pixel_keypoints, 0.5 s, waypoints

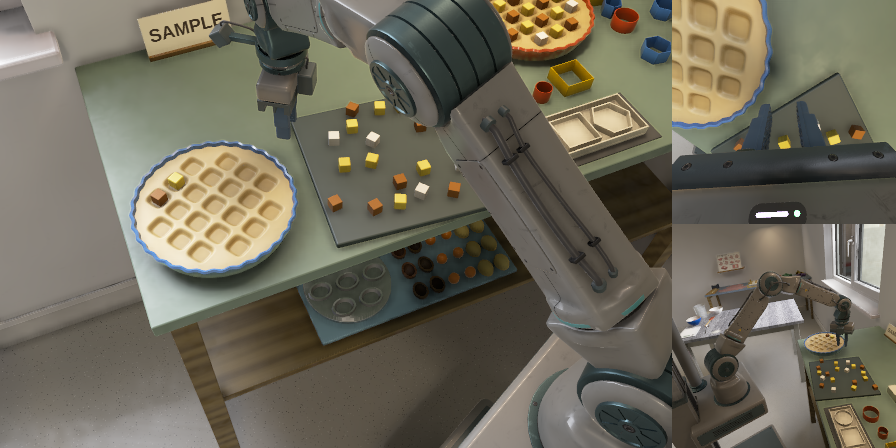R -75 -153 1024, -1 58 81, 20 -79 57, 27. Camera 829, 1 -58 -81

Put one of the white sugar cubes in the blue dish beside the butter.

R497253537497358534497325534
